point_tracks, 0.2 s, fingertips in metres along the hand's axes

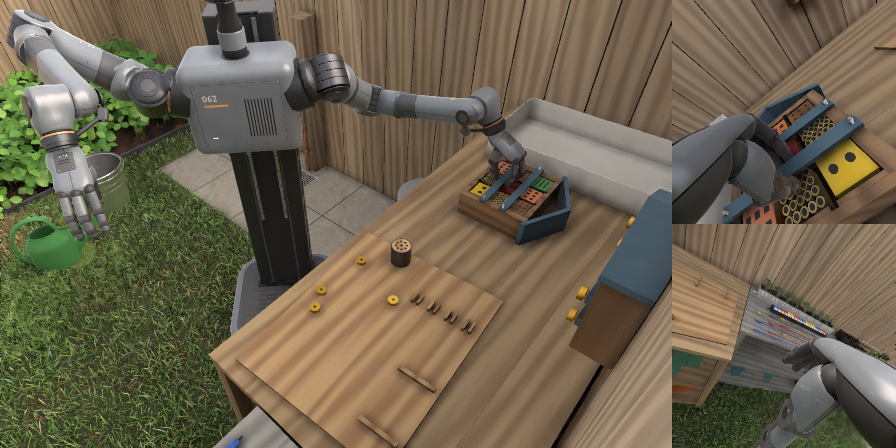R -484 -25 974, 6 73 68, 37 62 -69, 96, tips 17 -13 122, 29 106 123, 6 107 125, -18 107 121. L 475 -131 1359, 7 74 67, -73 -42 54, 19, tips 17 -29 124, 25 -65 125, 6 -64 124, -14 -43 56. Base. Camera 946, -5 -73 -68
0: (71.3, 162.6, 0.893)
1: (96.3, 194.3, 1.015)
2: (97.6, 228.6, 0.934)
3 thumb: (0.017, -0.013, 0.122)
4 index: (0.029, 0.106, 0.123)
5 middle: (0.006, 0.107, 0.125)
6 ring: (-0.018, 0.107, 0.121)
10: (509.7, 140.8, 1.279)
11: (496.0, 174.5, 1.370)
12: (508.7, 179.5, 1.349)
13 thumb: (0.017, -0.029, 0.124)
14 index: (0.025, -0.065, 0.125)
15 middle: (0.006, -0.064, 0.124)
16 ring: (-0.014, -0.043, 0.056)
base: (0.000, 0.000, 0.000)

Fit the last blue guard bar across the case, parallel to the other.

10: (509.7, 140.8, 1.279)
11: (494.0, 173.7, 1.373)
12: (510.8, 180.4, 1.345)
13 thumb: (0.017, -0.020, 0.124)
14 index: (0.026, -0.073, 0.125)
15 middle: (0.006, -0.072, 0.124)
16 ring: (-0.014, -0.041, 0.060)
